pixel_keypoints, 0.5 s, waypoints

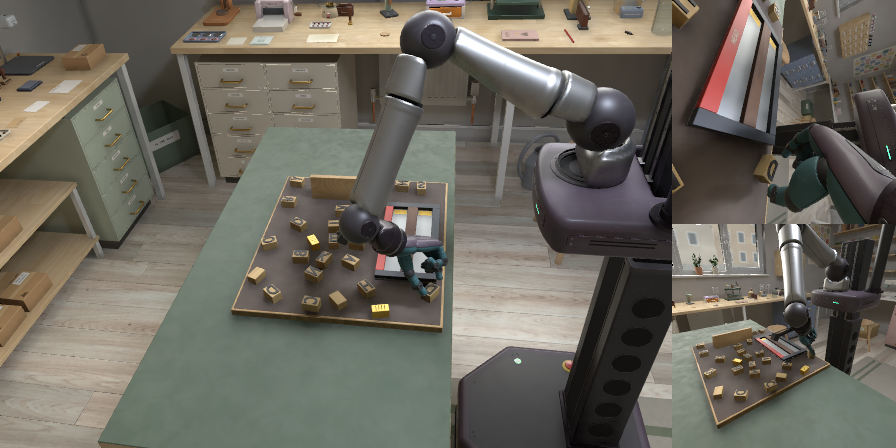R 198 122 1186, 44 86 26, 65 -50 57, 27, tips 15 18 125, 15 76 125, 6 44 75, -10 40 66, -22 39 60. Base. Camera 901, -7 -78 -62

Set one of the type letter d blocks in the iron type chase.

R569523508587602510597587506t500506500i500496500m500500500r500500500l500500500 B500500500
